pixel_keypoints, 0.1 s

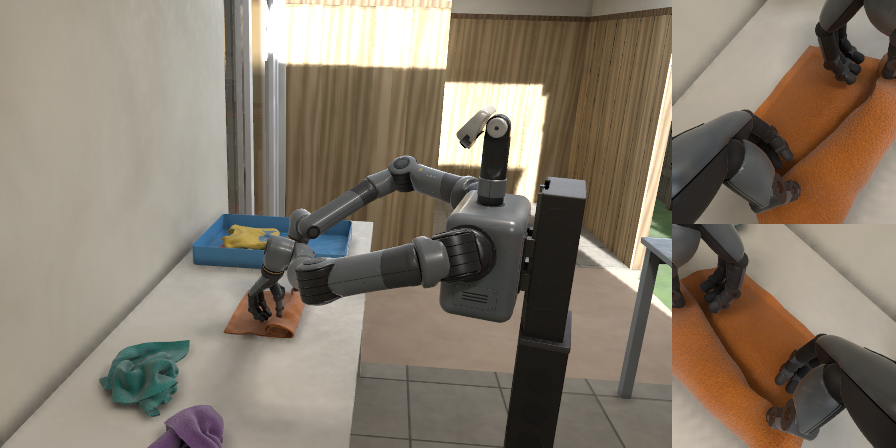R -152 208 1860, 27 94 22, -96 27 0, 27, tips 17 23 123, 25 67 125, 6 67 125, -14 68 121. L -184 259 1702, 28 93 22, 85 -13 -51, 25, tips 17 -26 124, 25 -67 125, 6 -68 125, -14 -67 121. Base. Camera 1605, 3 -95 -30

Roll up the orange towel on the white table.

R442543500458593502440599501t500496500i500503500m500503500r500503500 L424575499442631500426631502t500503500i500498500m500497500r500497500 B500500500
